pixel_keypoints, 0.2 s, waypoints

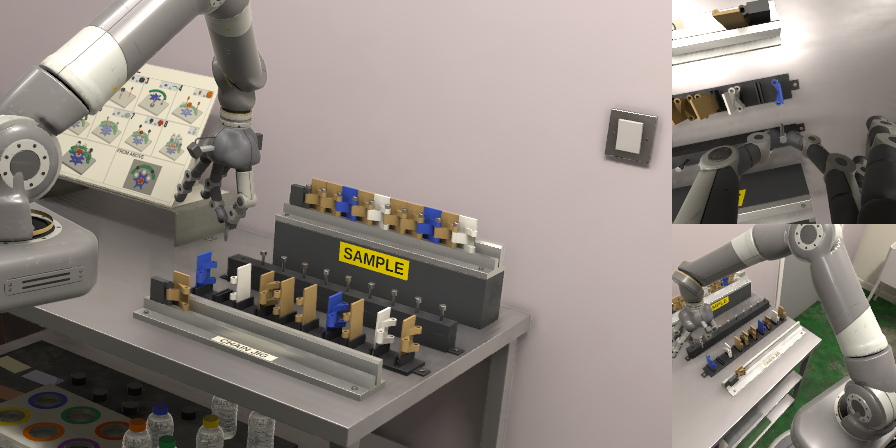R -207 -20 2120, -12 93 35, -66 -34 67, 7, tips 0 -17 175, 30 111 168, 0 13 178, -30 109 170. Base. Camera 775, 8 -95 -29

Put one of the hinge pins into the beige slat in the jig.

R380400476378495477372489475t500508497i500492505m500486494r500497502 B500500500
